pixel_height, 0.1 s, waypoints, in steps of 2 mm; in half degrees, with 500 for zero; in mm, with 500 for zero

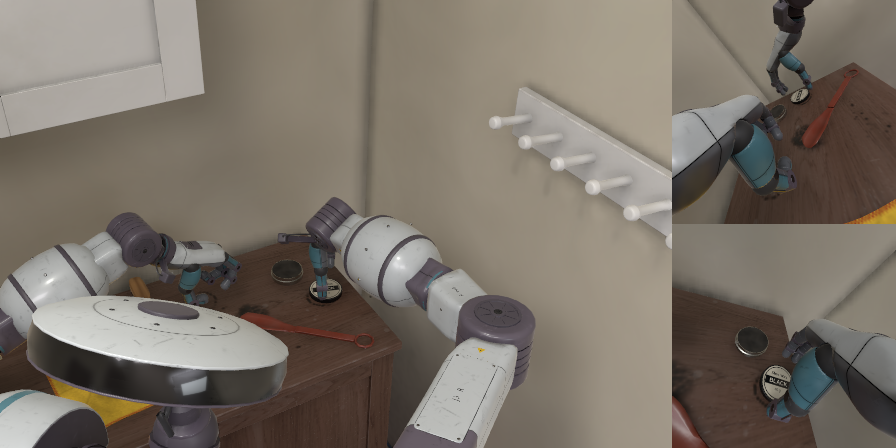R -17 1101 1347, -1 100 0, 2 0 100, 87, tips 21 4 153, 30 111 155, 6 112 155. L -245 1080 1255, 12 99 8, -73 14 -67, 19, tips 24 -31 133, 25 -86 135, 8 -55 93. Camera 1992, 1 58 81, 100 -1 0

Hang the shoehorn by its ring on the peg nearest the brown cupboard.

R325272452501500500501t500500500i500500500m500500500 L228291462499491501501t500500500i500500500m500500500
